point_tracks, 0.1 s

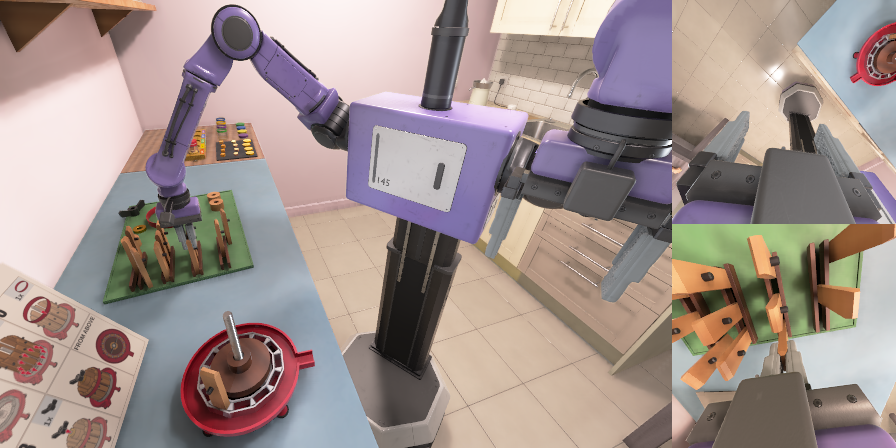R -396 50 815, -2 83 55, 92 -20 33, 11. L 219 39 310, -2 83 56, -81 -34 48, 94. Base. Camera 1468, 2 -83 -56
0: (176.0, 203.0, 0.748)
1: (182.1, 242.9, 0.810)
2: (194.4, 240.4, 0.820)
10: (610.7, 147.3, 0.243)
11: (490.1, 240.4, 0.337)
12: (618.8, 285.0, 0.282)
base: (0.000, 0.000, 0.000)

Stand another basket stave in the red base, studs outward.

0: (175.3, 200.6, 0.744)
1: (183.5, 240.5, 0.807)
2: (191.7, 238.8, 0.814)
